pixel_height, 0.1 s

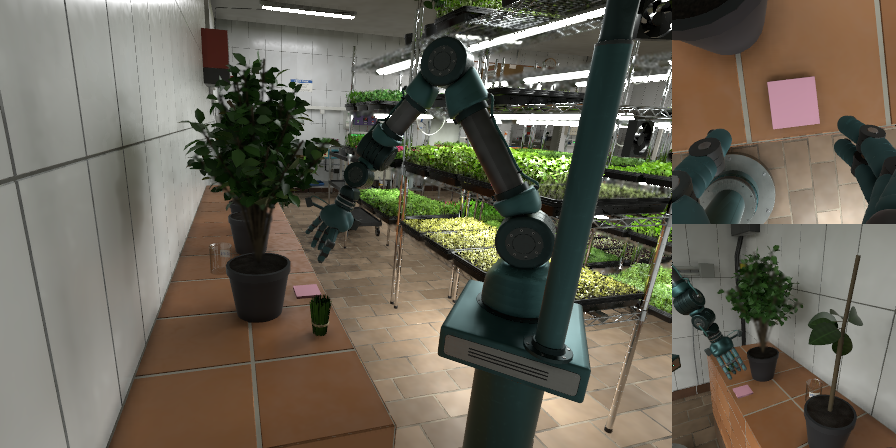R -34 374 1044, -43 90 -4, -16 -3 99, 86, tips 0 -53 144, 35 103 129, 12 51 147, -12 51 147, -35 103 129. Camera 522, 1 27 96, 100 -4 0

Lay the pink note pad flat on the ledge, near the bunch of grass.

R311262103502493494500t500501500i500500500m500500501r500500501l500500500
